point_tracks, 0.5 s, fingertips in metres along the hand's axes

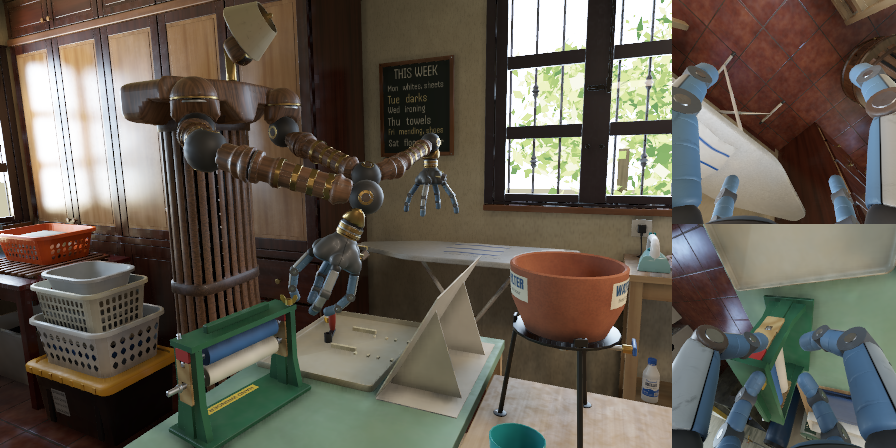R -53 189 1170, -44 89 11, 9 16 -98, 60, tips 0 -40 179, 39 0 179, 0 40 179, -43 -6 180. L 408 -64 2093, 4 99 16, -47 16 -87, 195, tips 0 110 179, 110 0 179, 0 -110 179, -110 0 179. Base. Camera 596, -4 -99 -17
0: (334.8, 257.4, 1.157)
1: (312.0, 296.3, 1.209)
2: (313.7, 307.0, 1.131)
3 thumb: (0.000, -0.040, 0.179)
4 index: (0.039, 0.000, 0.179)
5 middle: (0.000, 0.040, 0.179)
6 ring: (-0.043, -0.006, 0.180)
10: (429.6, 180.2, 2.074)
11: (421.9, 211.6, 2.000)
12: (436.9, 204.8, 2.187)
13 thumb: (0.000, 0.110, 0.179)
14 index: (0.110, 0.000, 0.179)
15 middle: (0.000, -0.110, 0.179)
16 ring: (-0.110, 0.000, 0.179)
base: (0.000, 0.000, 0.000)

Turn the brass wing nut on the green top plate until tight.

0: (319.2, 259.9, 1.140)
1: (296.8, 299.6, 1.191)
2: (297.6, 310.4, 1.113)
4 index: (0.039, 0.000, 0.178)
5 middle: (0.000, 0.039, 0.179)
6 ring: (-0.038, 0.001, 0.178)
10: (429.5, 180.0, 2.073)
11: (421.8, 211.5, 1.999)
12: (436.9, 204.7, 2.186)
base: (0.000, 0.000, 0.001)
